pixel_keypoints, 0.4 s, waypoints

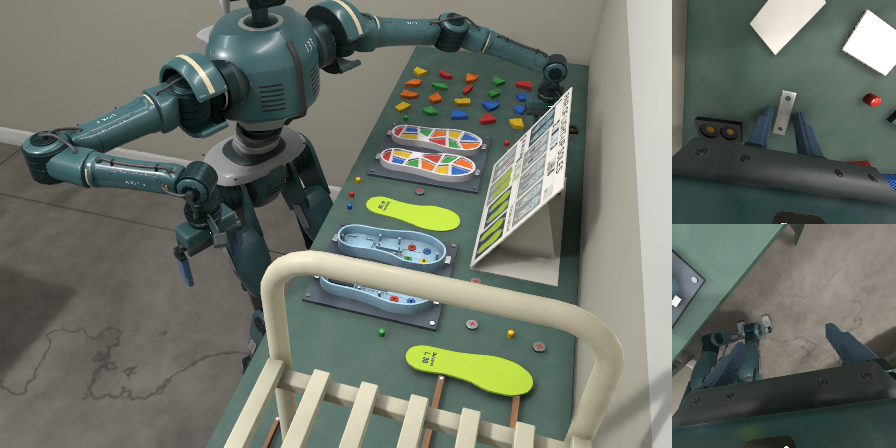R -247 82 1266, 2 75 66, -73 46 -50, 110. L 595 -262 1821, 2 75 66, -99 -6 10, 30. Base. Camera 1850, -2 -76 -65

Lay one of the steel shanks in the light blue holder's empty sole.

R369492500 L710310501696365500707365501 B500500500
